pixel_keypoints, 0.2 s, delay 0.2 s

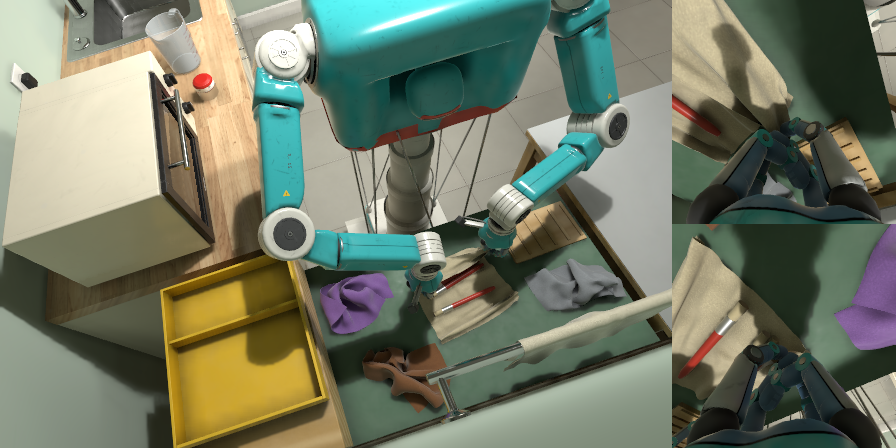R 213 158 1001, 14 46 88, -40 -78 48, 0, tips 0 -4 120, -17 0 78, 0 8 122, 11 0 101. L 395 60 1029, 15 46 87, -46 -75 47, 0, tips 0 3 120, -18 0 77, 0 -9 123, 11 0 98. Base. Camera 1773, -14 -46 -88

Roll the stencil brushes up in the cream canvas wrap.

R584554492583587493579577493t500506496i500500501m500493497r503500497 L661493493649521494654530494t500496497i500500502m500507496r504500495 B500500500
